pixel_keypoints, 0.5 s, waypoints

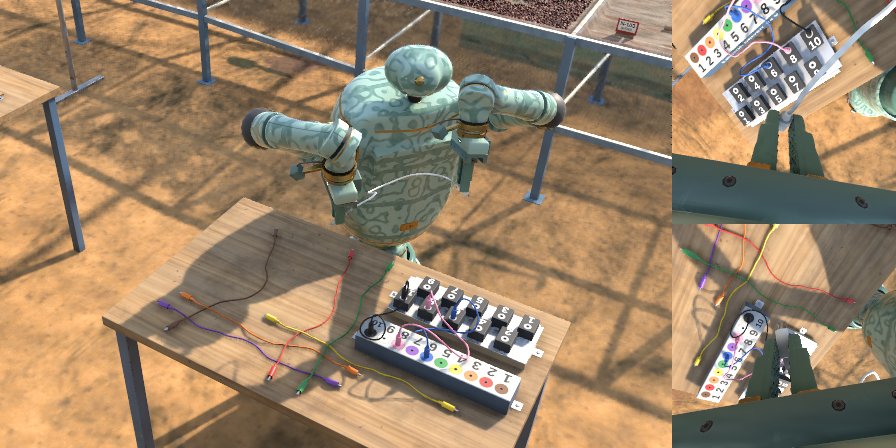R 5 -19 1641, -1 66 75, -27 -72 64, 11. L 289 -89 1754, -7 91 41, -21 -42 88, 12. Base. Camera 1341, 4 -79 -61

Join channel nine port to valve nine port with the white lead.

R502426500502490502499481498 L633366500624438497626442503 B518498547
